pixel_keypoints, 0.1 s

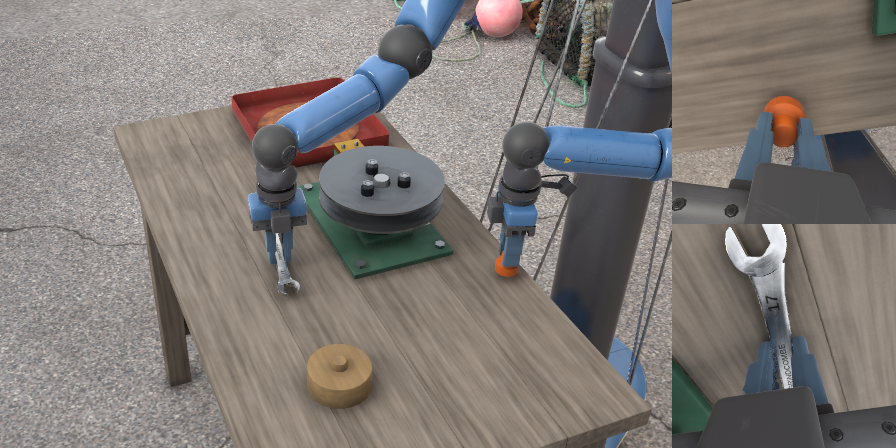R -102 53 1577, 0 81 59, -98 12 -17, 17. L 307 53 1547, 0 81 59, -3 -59 81, 22. Base. Camera 994, 1 -81 -58

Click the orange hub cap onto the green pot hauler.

R441469505460548506426554504 L679460500670539494672549506
